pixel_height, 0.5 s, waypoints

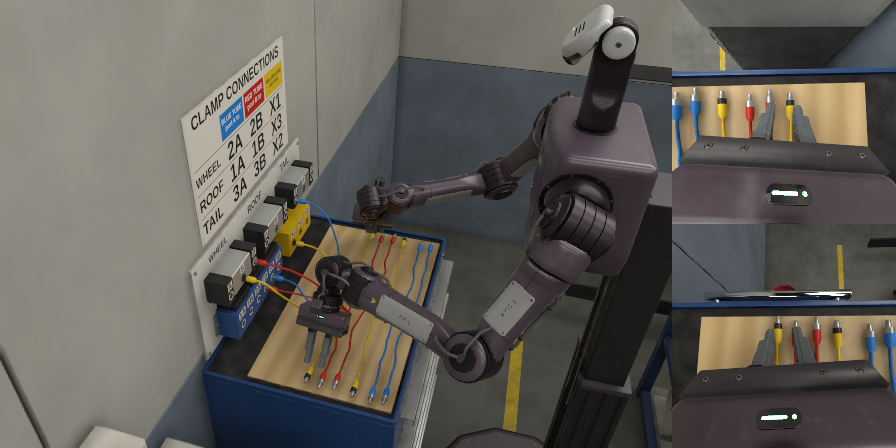R 115 1031 1422, 13 82 56, 97 0 -23, 24. L -50 1030 914, -21 86 -46, -91 0 41, 24. Base. Camera 1085, 0 58 81, 100 0 0

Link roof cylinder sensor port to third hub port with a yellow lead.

R371227052500504500500 L310358053500496500500 B500500500
